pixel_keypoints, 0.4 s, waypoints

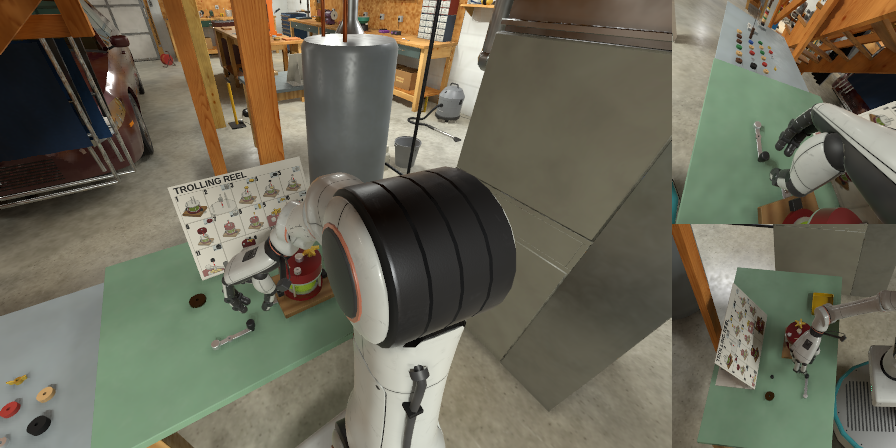R -209 206 743, -1 77 63, -100 -6 6, 33, tips 21 39 177, 34 93 178, 9 93 178, -14 58 94, -31 55 85. Base. Camera 722, 0 -77 -63

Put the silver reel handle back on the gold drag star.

R401590504423636503400634503t500500500i500500500m500499500r500500500l500500500 B500500500
